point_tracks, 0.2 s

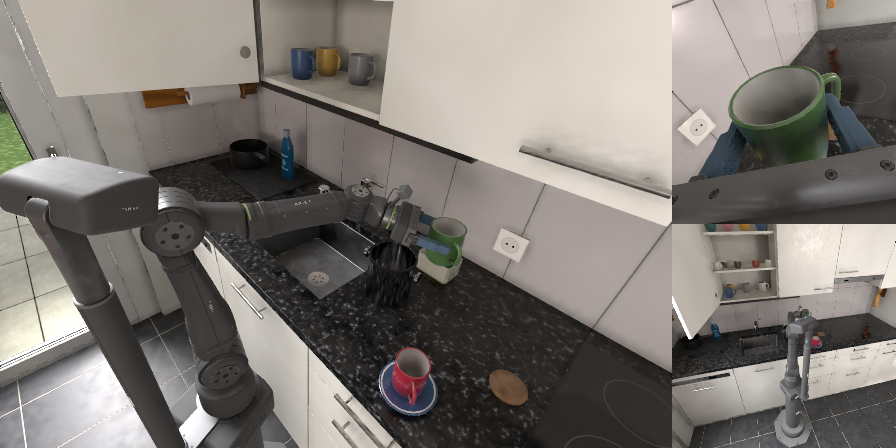R 255 33 777, 92 37 -10, -30 53 -80, 79. Camera 788, 5 -83 -56
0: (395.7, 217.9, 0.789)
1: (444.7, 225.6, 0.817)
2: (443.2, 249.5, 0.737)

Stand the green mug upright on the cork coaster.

0: (410.1, 234.9, 0.789)
1: (459.3, 244.6, 0.808)
2: (457.5, 267.5, 0.738)
